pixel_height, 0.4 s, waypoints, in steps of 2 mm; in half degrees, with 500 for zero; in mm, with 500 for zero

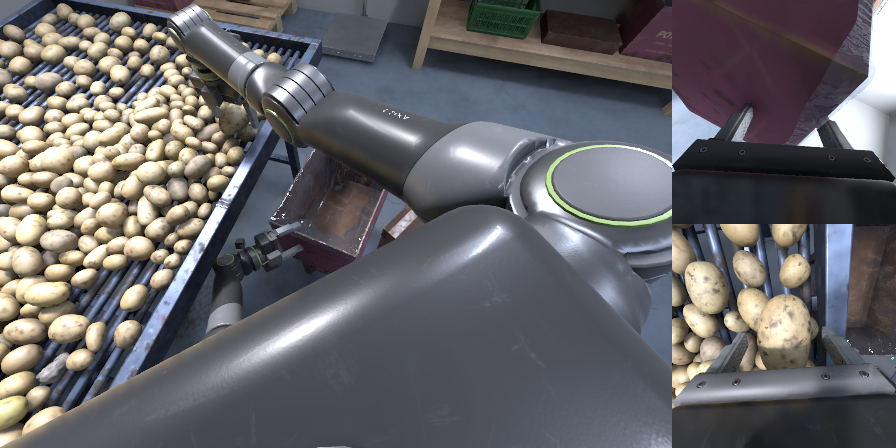R -255 484 551, 2 100 8, 94 1 -33, 97. L -113 727 323, 78 27 56, 3 -92 40, 81. Camera 1303, 0 89 45, 100 0 0

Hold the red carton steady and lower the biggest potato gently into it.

R235116409500500500463 L297237287501500500498
